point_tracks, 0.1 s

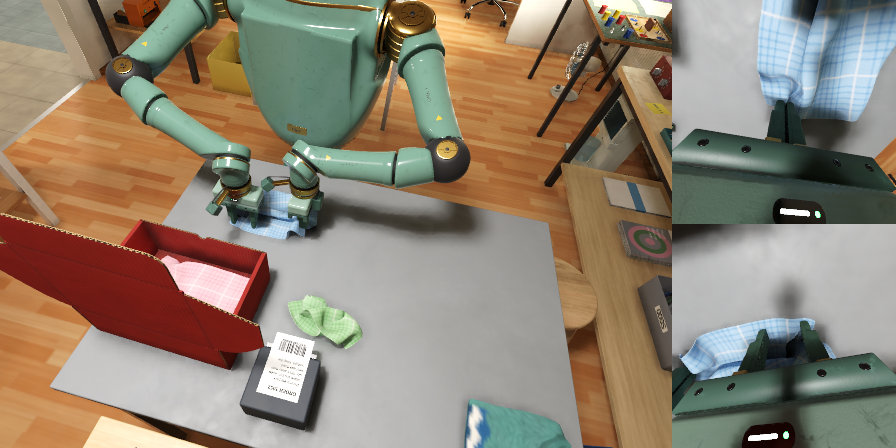R -240 -9 964, -7 62 78, -97 -22 10, 44. L -82 -4 950, -7 62 78, 24 -75 62, 2. Base. Camera 784, 6 -62 -79
0: (236.7, 187.8, 0.870)
1: (254.9, 222.4, 0.961)
2: (231.7, 217.0, 0.967)
10: (303.2, 189.0, 0.856)
11: (304.2, 218.3, 0.957)
12: (301.8, 224.6, 0.943)
base: (0.000, 0.000, 0.000)

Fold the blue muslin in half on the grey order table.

0: (236.9, 189.3, 0.874)
1: (255.0, 223.7, 0.964)
2: (231.8, 218.3, 0.970)
10: (303.3, 189.0, 0.857)
11: (304.3, 218.5, 0.956)
12: (302.0, 224.3, 0.944)
